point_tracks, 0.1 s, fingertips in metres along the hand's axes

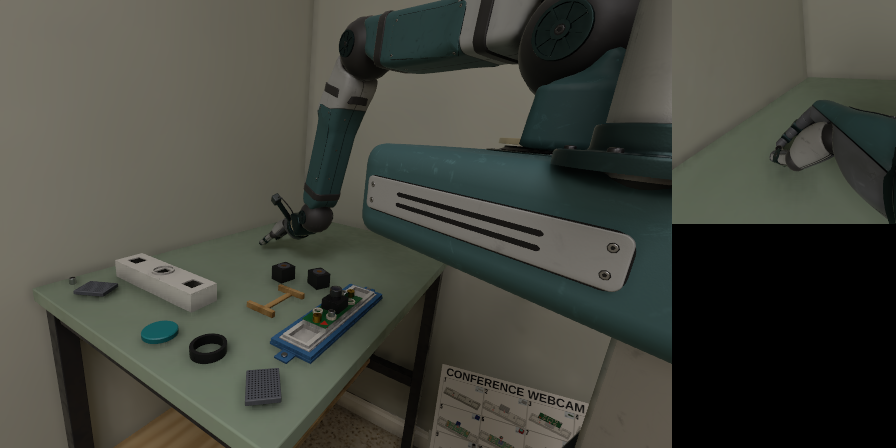R -196 45 946, -81 50 32, 22 -25 94, 0, tips 15 36 125, 16 58 125, 6 44 65. Base. Camera 1133, 8 -96 -26
0: (297.9, 217.3, 0.908)
1: (263.2, 240.0, 0.936)
2: (266.2, 238.0, 0.955)
3 thumb: (0.015, 0.036, 0.125)
4 index: (0.016, 0.058, 0.125)
5 middle: (0.006, 0.044, 0.065)
base: (0.000, 0.000, 0.000)

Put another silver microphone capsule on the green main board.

0: (308.8, 221.9, 0.870)
1: (272.3, 245.4, 0.899)
2: (275.3, 243.2, 0.918)
3 thumb: (0.016, 0.044, 0.123)
4 index: (0.017, 0.051, 0.123)
5 middle: (0.006, 0.045, 0.063)
